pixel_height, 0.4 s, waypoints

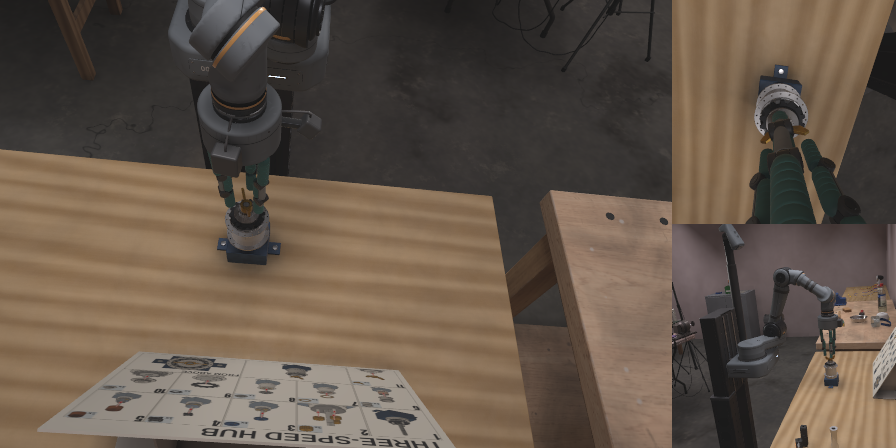R -65 626 420, 0 100 1, -76 0 65, 36. Base. Camera 795, 10 85 52, 99 -12 0

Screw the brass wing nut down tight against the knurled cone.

R246201150500502500497 B500500500
